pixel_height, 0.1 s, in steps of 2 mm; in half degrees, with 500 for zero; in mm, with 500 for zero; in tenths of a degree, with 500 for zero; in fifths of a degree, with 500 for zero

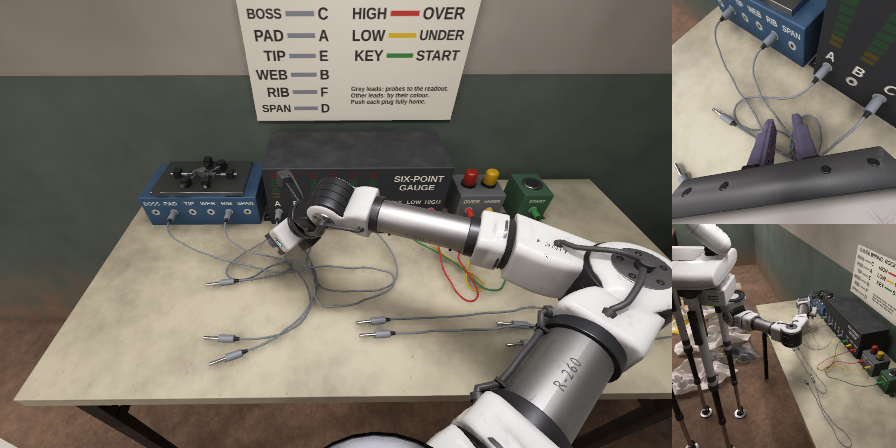R -120 483 466, -51 76 41, 61 -2 79, 22. Base. Head 20 44. Camera 1365, 0 69 72, 100 0 0

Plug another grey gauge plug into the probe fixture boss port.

R270242440500479501500
